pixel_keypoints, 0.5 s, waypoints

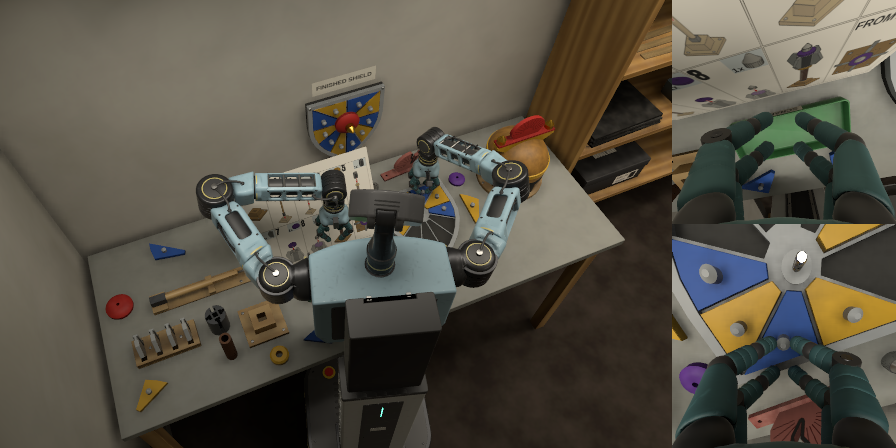R 288 -126 1860, 0 56 83, -100 1 0, 12, tips 19 -15 131, 19 14 130, -19 12 130, -19 -12 130. L -5 25 1646, 0 56 83, 99 -11 7, 22, tips 19 19 131, 19 -19 131, -19 -19 131, -19 19 131. Base. Camera 1515, 0 -56 -83

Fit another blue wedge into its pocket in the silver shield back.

R589408502587443502581443502t500501499i500499499m500500500r500500500 L497476500505510500489512500t500499500i500501500m500501500r500499500 B500500500
